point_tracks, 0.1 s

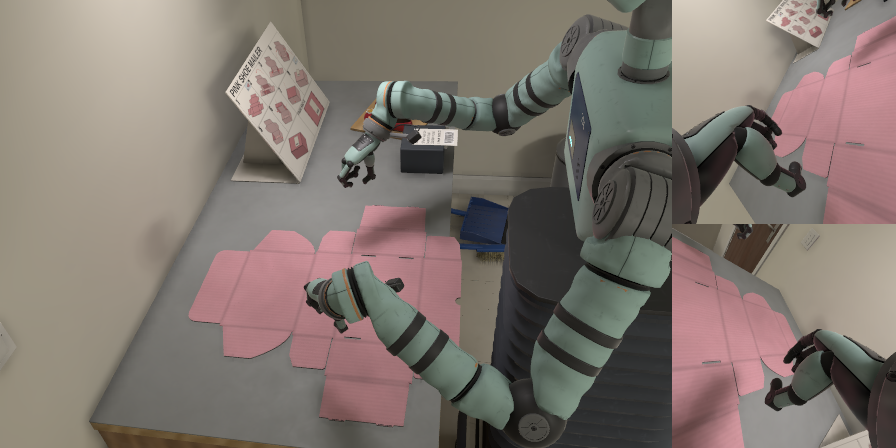R 46 -84 1333, 0 81 58, -88 28 -39, 15, tips 14 20 92, 15 58 90, 5 37 60. L -17 159 1051, 3 68 73, 65 54 -53, 29, tips 13 -11 93, 13 -67 92, 5 -37 62. Base. Camera 937, -8 -76 -64
0: (357.6, 135.3, 1.263)
1: (363.0, 182.6, 1.340)
2: (349.3, 186.6, 1.326)
3: (0.014, 0.020, 0.092)
4: (0.015, 0.058, 0.090)
5: (0.005, 0.037, 0.060)
10: (322.3, 271.4, 0.963)
11: (334.5, 323.7, 1.038)
12: (316.3, 306.2, 1.064)
13: (0.013, -0.011, 0.093)
14: (0.013, -0.067, 0.092)
15: (0.005, -0.037, 0.062)
base: (0.000, 0.000, 0.000)

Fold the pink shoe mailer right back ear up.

0: (352.8, 141.6, 1.274)
1: (359.6, 187.6, 1.354)
2: (341.7, 194.3, 1.328)
3: (0.012, 0.010, 0.091)
4: (0.013, 0.068, 0.091)
5: (0.005, 0.037, 0.063)
10: (316.1, 279.4, 0.973)
11: (327.0, 330.2, 1.049)
12: (312.2, 310.0, 1.077)
13: (0.013, -0.010, 0.091)
14: (0.013, -0.069, 0.092)
15: (0.005, -0.037, 0.063)
